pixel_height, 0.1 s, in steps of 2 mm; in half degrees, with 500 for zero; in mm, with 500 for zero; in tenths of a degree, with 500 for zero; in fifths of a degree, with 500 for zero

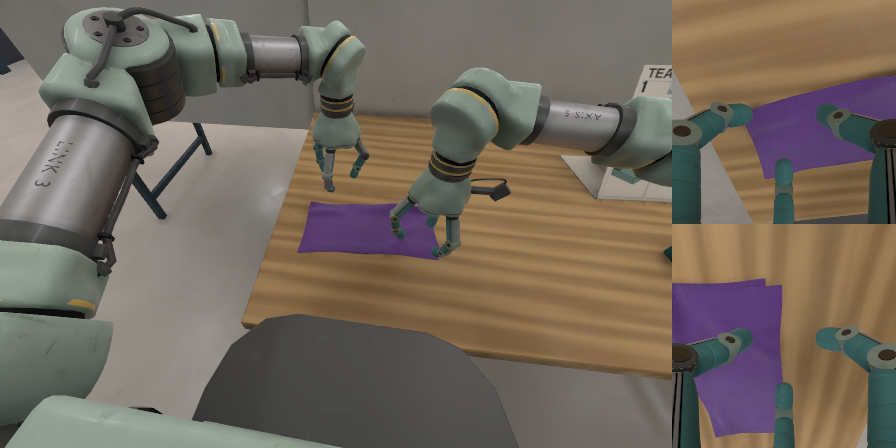R 165 393 317, 0 100 0, -58 0 -81, 63, tips 0 -39 147, 34 20 146, -34 20 146. L 1 384 482, 0 100 0, 98 0 22, 63, tips 0 40 147, 34 -20 146, -34 -20 146. Base. Head 9 49. Camera 1277, 0 75 66, 100 0 0

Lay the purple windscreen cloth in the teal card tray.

R409233441500514500501t500500500i500500500m499500500 L343175445500523500501t500500500i500500500m500500500 B500500500 E501500
